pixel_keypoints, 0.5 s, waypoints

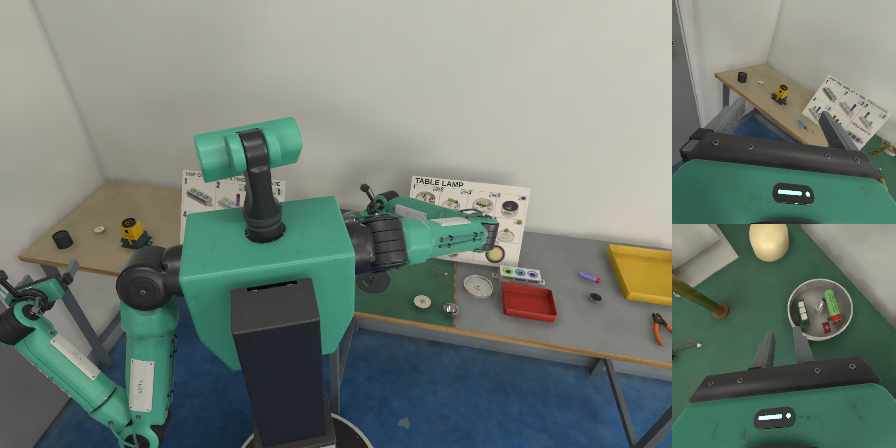R 79 -5 1661, -49 35 80, 62 -51 60, 27. L -734 124 1096, -24 -42 87, 94 -33 9, 110. Base. Camera 1945, -2 -78 -62

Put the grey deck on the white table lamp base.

R551532397529556403544541412 L199611500 B500500500
